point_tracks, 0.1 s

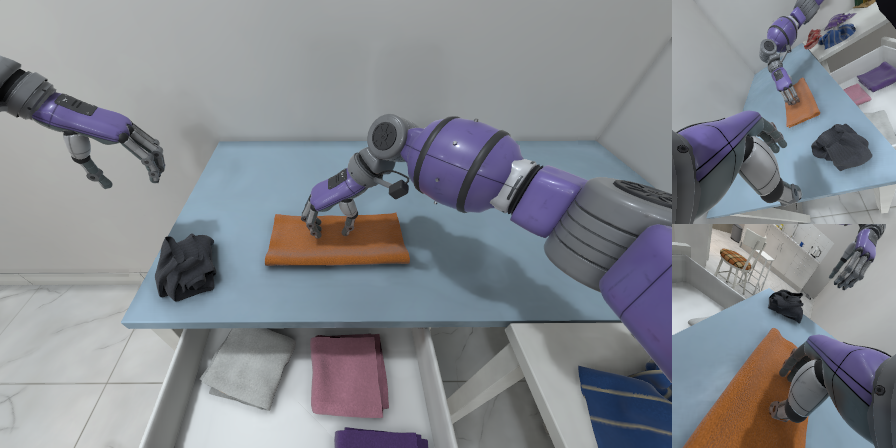R -9 14 578, 1 70 72, -100 1 -1, 40, tips 15 19 124, 21 74 125, 4 74 125, -13 75 122. L -351 -78 483, 1 70 72, -97 19 -18, 60, tips 15 -9 124, 21 -84 125, 4 -84 125, -13 -85 122. Base. Head 0 46. Camera 1279, 0 -70 -72
0: (329.3, 182.9, 0.492)
1: (345.2, 229.6, 0.578)
2: (315.8, 230.0, 0.578)
3: (0.015, 0.019, 0.124)
4: (0.021, 0.074, 0.125)
5: (0.004, 0.074, 0.125)
6: (-0.013, 0.075, 0.122)
10: (83.4, 107.2, 0.397)
11: (102.6, 180.8, 0.476)
12: (153.9, 173.2, 0.490)
13: (0.015, -0.009, 0.124)
14: (0.021, -0.084, 0.125)
15: (0.004, -0.084, 0.125)
16: (-0.013, -0.085, 0.122)
base: (0.000, 0.000, 0.000)
head: (-0.001, 0.800)

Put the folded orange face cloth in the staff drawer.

0: (329.3, 183.8, 0.493)
1: (345.2, 230.2, 0.580)
2: (315.8, 230.7, 0.580)
5: (0.004, 0.075, 0.125)
6: (-0.013, 0.075, 0.121)
10: (83.9, 107.2, 0.397)
11: (102.9, 180.8, 0.476)
12: (154.0, 173.3, 0.490)
16: (-0.013, -0.084, 0.122)
head: (-0.001, 0.802)
